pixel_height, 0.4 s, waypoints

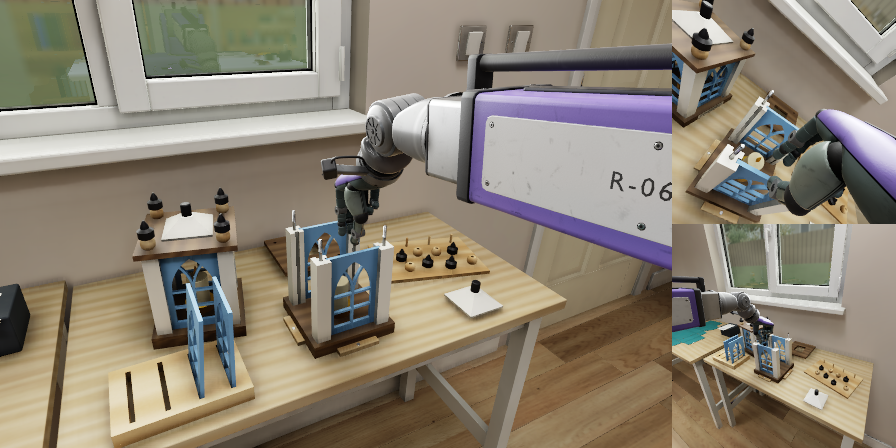R 27 326 628, 0 100 0, -33 0 94, 20, tips 14 30 121, 24 65 123, 7 65 123, -8 29 73, -18 30 65. Base. Camera 550, 0 44 90, 100 -1 0

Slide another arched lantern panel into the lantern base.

R304225251497551499501t500499500i500500500m500501500r499502505l501502504 B500500500
